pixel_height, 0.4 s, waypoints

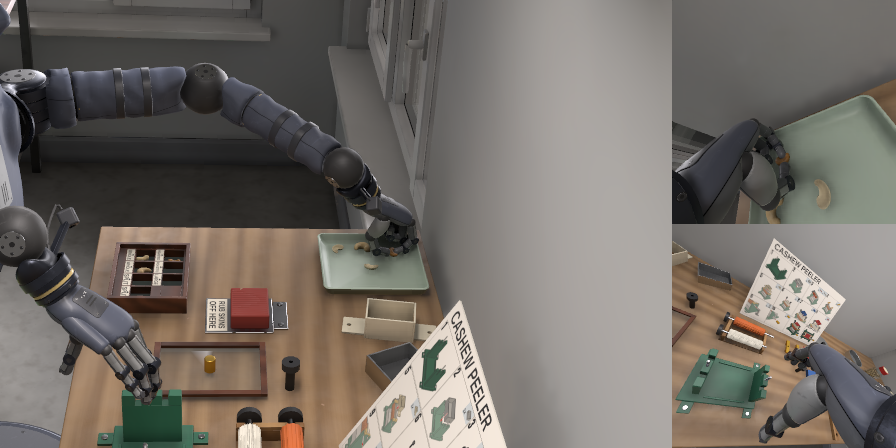R -234 906 1131, 0 100 0, 97 0 -23, 96, tips 15 -12 123, 21 106 124, 4 106 125, -13 107 122, -28 104 102. L 173 1121 1796, 0 100 0, -93 0 -36, 1, tips 18 -35 106, 19 -56 107, 7 -45 63, -10 -43 56, -22 -42 51. Base. Camera 1121, 3 51 86, 100 -6 0

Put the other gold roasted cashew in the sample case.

R109374215 L385241032500500500499t501496498i501505498m500500500r500500500l500500500 B500500500
